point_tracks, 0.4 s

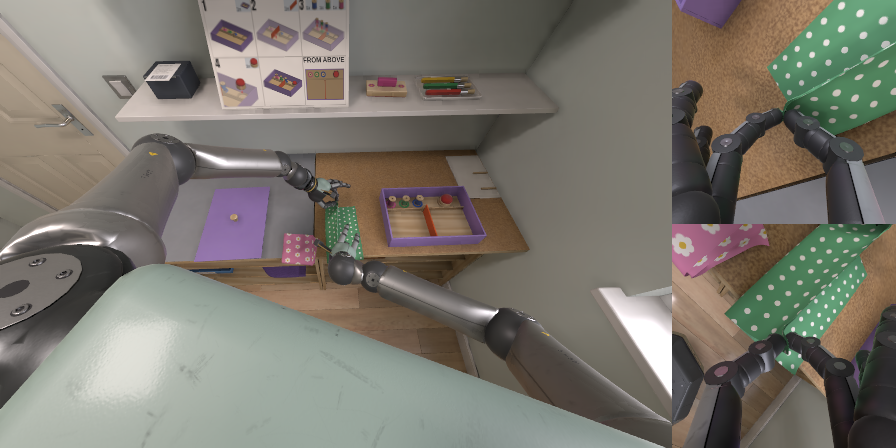R 15 97 788, -1 -6 100, 49 -87 -5, 0, tips 0 -8 145, 23 89 140, 0 8 149, -23 78 145. L -7 -95 912, 54 28 80, -50 87 3, 0, tips 0 9 146, 23 -78 145, 0 -8 148, -23 -78 145. Base. Head 19 57. Camera 799, 0 -54 -84
0: (340.6, 258.1, 0.668)
1: (338.0, 253.2, 0.788)
2: (340.8, 248.3, 0.787)
3: (0.000, -0.008, 0.145)
4: (0.023, 0.089, 0.140)
5: (0.000, 0.008, 0.149)
6: (-0.023, 0.078, 0.145)
10: (315.4, 187.7, 0.816)
11: (332.1, 201.7, 0.912)
12: (334.5, 197.5, 0.912)
13: (0.000, 0.009, 0.146)
14: (0.023, -0.078, 0.145)
15: (0.000, -0.008, 0.148)
16: (-0.023, -0.078, 0.145)
base: (0.000, 0.000, 0.000)
head: (0.330, 1.001)

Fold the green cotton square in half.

0: (356.7, 257.2, 0.681)
1: (350.5, 254.4, 0.801)
2: (353.3, 249.6, 0.801)
3: (0.000, 0.005, 0.139)
5: (0.000, -0.015, 0.138)
10: (327.3, 188.5, 0.830)
11: (341.5, 203.6, 0.925)
12: (344.0, 199.4, 0.926)
13: (0.000, -0.006, 0.139)
15: (0.000, 0.014, 0.137)
